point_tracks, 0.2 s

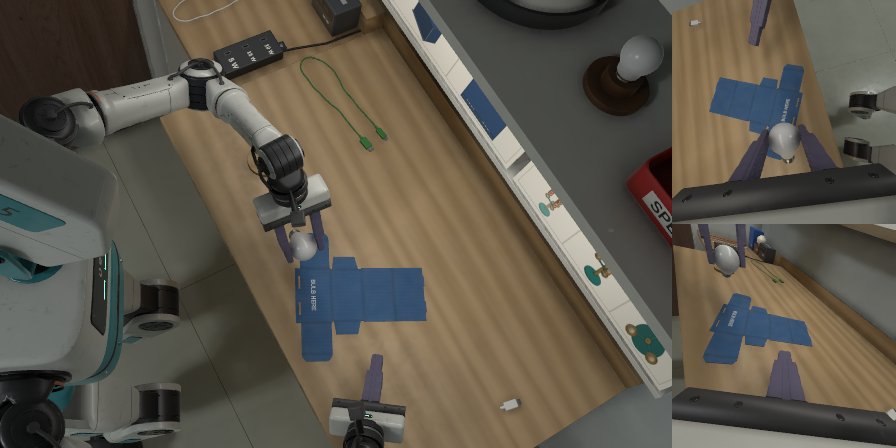R 79 268 1321, 17 -55 82, 99 8 -14, 0. L -62 48 1331, 11 61 78, -92 37 -16, 53. Base. Camera 1373, 10 -37 -92
0: (368.1, 410.2, 1.223)
1: (370.8, 361.5, 1.323)
2: (381.1, 362.6, 1.320)
10: (293.3, 208.9, 1.237)
11: (285.4, 254.8, 1.325)
12: (320.2, 240.6, 1.337)
base: (0.000, 0.000, 0.000)

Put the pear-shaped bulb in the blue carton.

0: (368.1, 410.3, 1.223)
1: (370.7, 361.4, 1.322)
2: (381.1, 362.6, 1.320)
10: (300.2, 226.5, 1.235)
11: (289.5, 263.3, 1.333)
12: (321.4, 253.1, 1.341)
